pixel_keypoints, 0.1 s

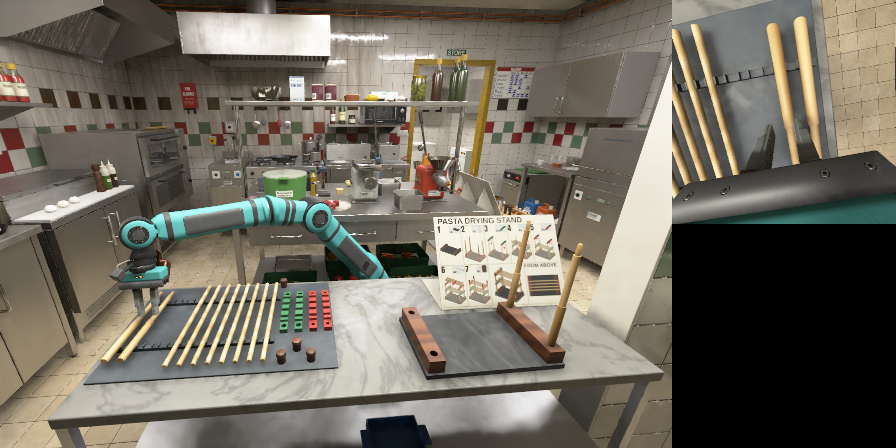R -529 244 856, 3 99 16, -99 5 -12, 27. Base. Camera 589, 0 -94 -34

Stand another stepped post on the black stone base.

R304567497318627499301629501 B500500500
